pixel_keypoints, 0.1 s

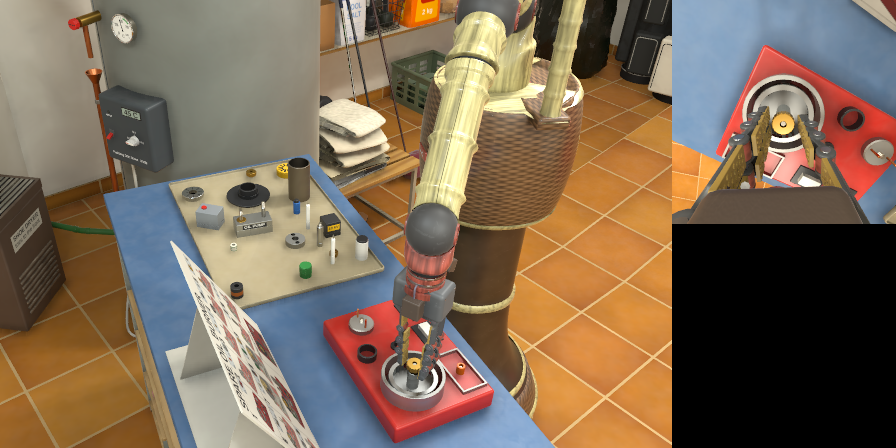R 140 239 1207, -3 83 56, -83 -33 45, 35. Base. Camera 997, 2 -82 -57

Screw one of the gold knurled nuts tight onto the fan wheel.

R583622499593701508562698490 B500500500
